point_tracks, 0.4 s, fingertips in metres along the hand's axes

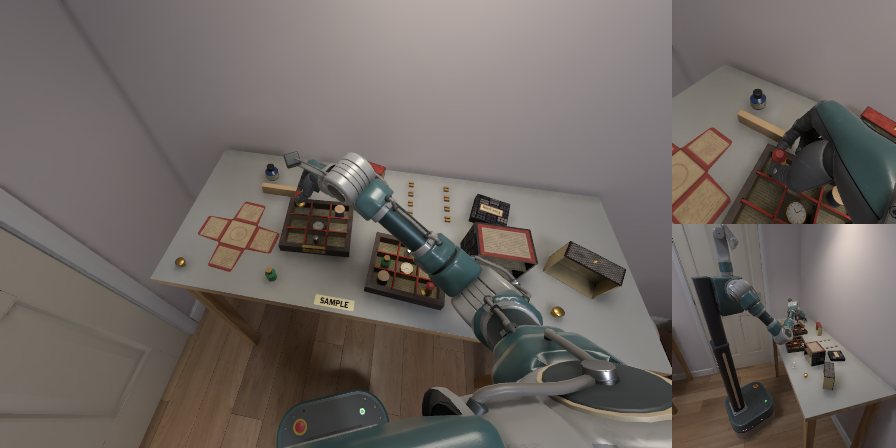R -88 -75 702, -51 49 71, 0 -82 57, 7, tips 15 31 125, 16 61 126, 7 44 70, -10 40 62, -21 40 56. Base. Camera 636, 0 -56 -83
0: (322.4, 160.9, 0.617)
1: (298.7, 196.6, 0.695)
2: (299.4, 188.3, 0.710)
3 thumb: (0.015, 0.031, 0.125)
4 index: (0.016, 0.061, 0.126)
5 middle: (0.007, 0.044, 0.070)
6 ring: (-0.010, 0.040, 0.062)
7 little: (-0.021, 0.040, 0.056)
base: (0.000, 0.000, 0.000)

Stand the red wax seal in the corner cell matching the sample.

0: (322.3, 166.5, 0.637)
1: (299.4, 198.8, 0.718)
2: (300.1, 192.6, 0.730)
3 thumb: (0.015, 0.036, 0.124)
4 index: (0.016, 0.056, 0.125)
5 middle: (0.007, 0.043, 0.071)
7 little: (-0.021, 0.039, 0.057)
